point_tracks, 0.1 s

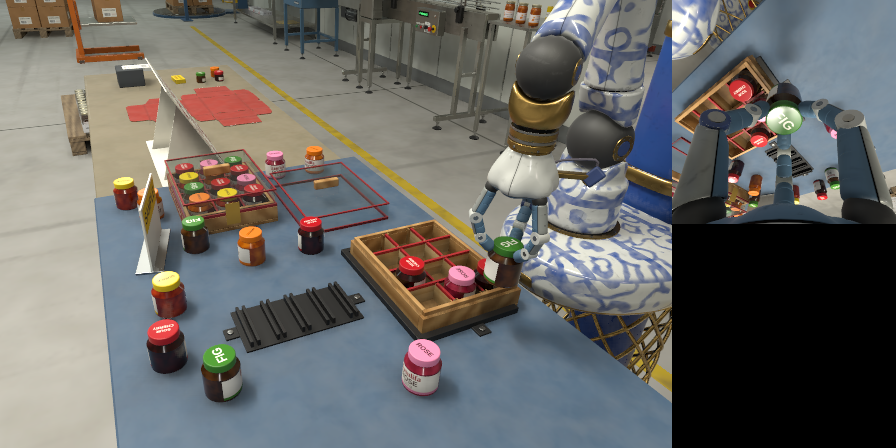R 252 28 728, -2 87 50, -63 38 -68, 37, tips 0 -27 146, 23 13 146, -22 13 146. Base. Camera 545, 2 -87 -49
0: (524.4, 166.7, 0.668)
1: (514.9, 234.7, 0.747)
2: (499.4, 250.4, 0.709)
3: (0.000, -0.027, 0.146)
4: (0.023, 0.013, 0.146)
5: (-0.022, 0.013, 0.146)
base: (0.000, 0.000, 0.000)

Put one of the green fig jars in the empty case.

0: (507.7, 164.7, 0.674)
1: (502.0, 236.7, 0.742)
2: (481.1, 243.7, 0.724)
3: (0.000, -0.012, 0.140)
4: (0.005, 0.003, 0.137)
5: (-0.003, 0.001, 0.137)
